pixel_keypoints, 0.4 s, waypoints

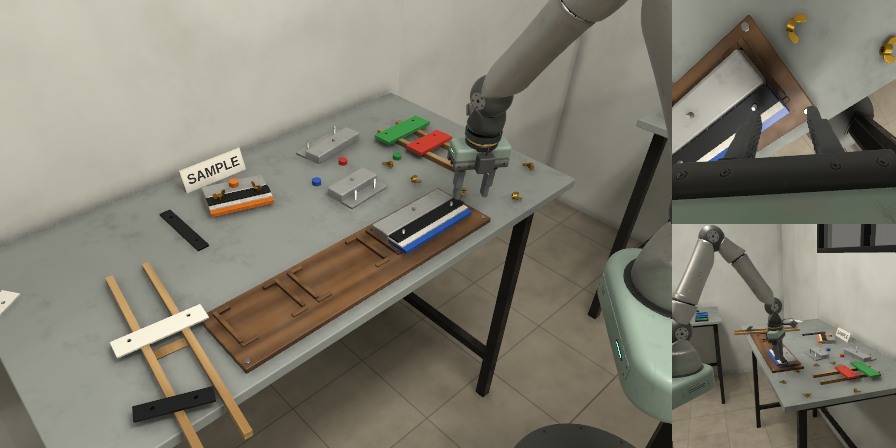R 280 -68 1230, -2 75 67, 99 -9 13, 48. Camera 768, 0 -79 -61

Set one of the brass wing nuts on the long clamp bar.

R673374512642446509663430529
